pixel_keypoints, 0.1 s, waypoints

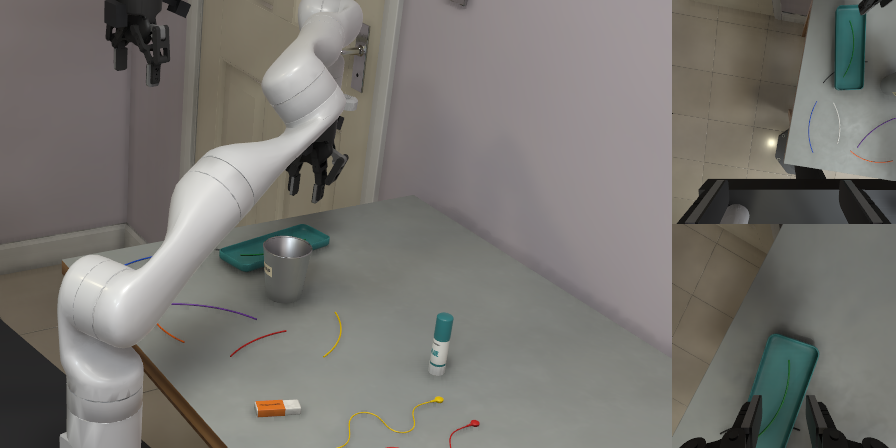R -52 -67 1970, -14 87 47, 89 32 -34, 37. L -327 -251 1838, -10 90 42, 69 37 -63, 85. Camera 1691, 10 -90 -42

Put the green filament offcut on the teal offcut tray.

R478342499443421503496449494 L303163500
